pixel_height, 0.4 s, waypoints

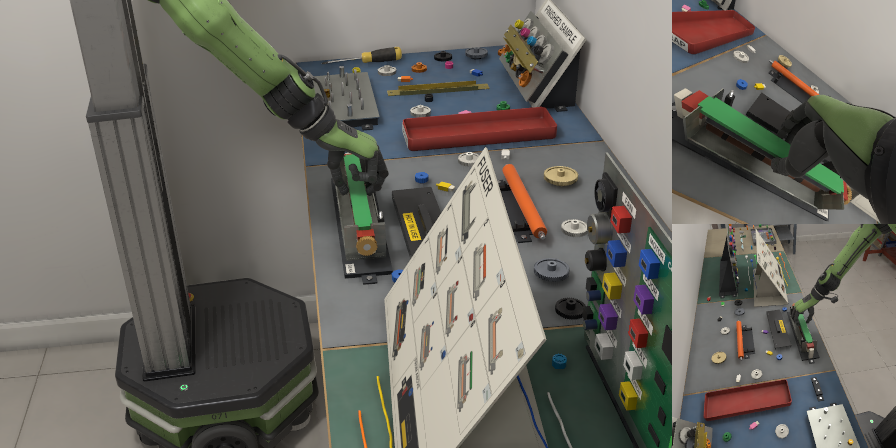R -8 765 1336, 0 100 0, 100 0 8, 29, tips 15 25 124, 23 69 125, 6 68 125, -10 40 66. Base. Camera 843, -3 53 85, 100 6 0

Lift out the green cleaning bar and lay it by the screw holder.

R356186078500500500481t501509499i500493499m500495499r500500498 B500500500
